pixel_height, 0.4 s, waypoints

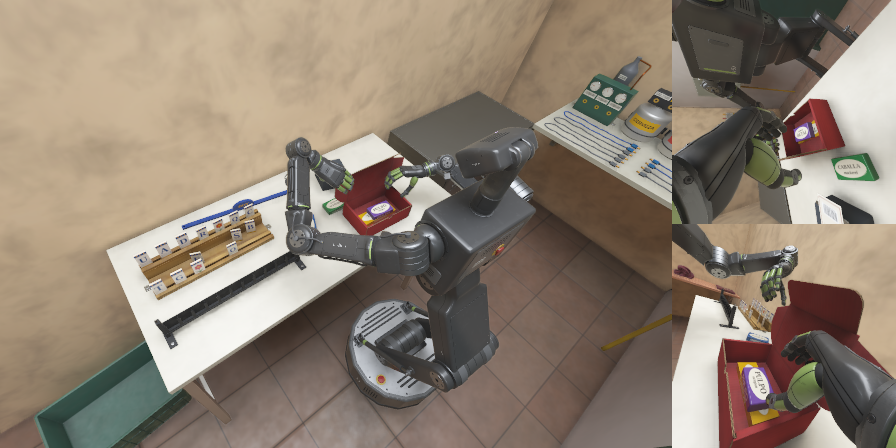R 319 961 957, -51 80 -32, -85 -52 5, 63, tips 15 7 124, 21 85 125, 4 86 125, -12 87 122, -27 86 110. L 73 869 875, 32 82 48, -81 -3 58, 63, tips 15 -8 124, 21 -86 125, 4 -86 125, -13 -86 122, -27 -88 109. Base. Camera 1087, 6 78 62, 100 -8 0

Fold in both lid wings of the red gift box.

R402180151530459511499t500499500i500499500m500500500r500501500l500499500 L336184218496503505501t500500500i500500500m500500500r500501500l500500500 B500500500
